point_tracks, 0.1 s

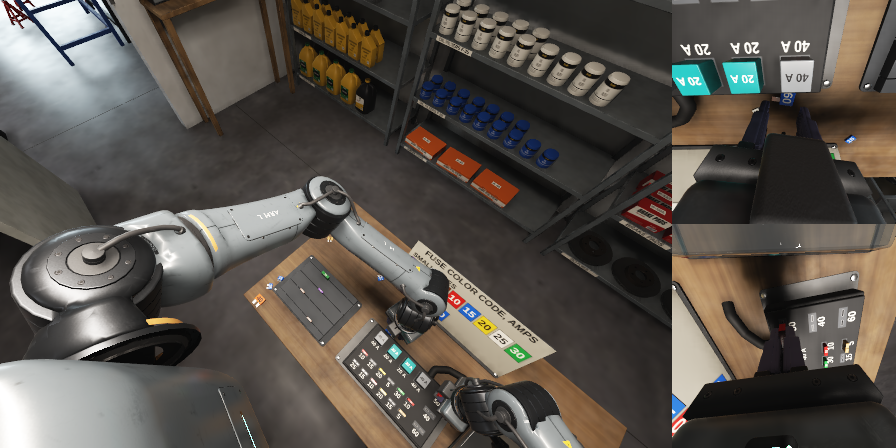R 272 436 683, 0 48 87, -72 61 -34, 8. L 178 301 800, 0 48 88, -53 -74 41, 41. Base. Camera 893, 0 -48 -88
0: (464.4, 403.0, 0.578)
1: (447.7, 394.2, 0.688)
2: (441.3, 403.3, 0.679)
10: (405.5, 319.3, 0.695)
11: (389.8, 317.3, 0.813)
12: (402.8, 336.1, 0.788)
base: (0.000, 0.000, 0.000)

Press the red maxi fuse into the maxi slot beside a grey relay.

0: (463.5, 402.7, 0.583)
1: (446.2, 395.3, 0.691)
2: (441.5, 401.9, 0.684)
10: (404.4, 320.7, 0.707)
11: (388.9, 318.6, 0.824)
12: (401.9, 337.0, 0.800)
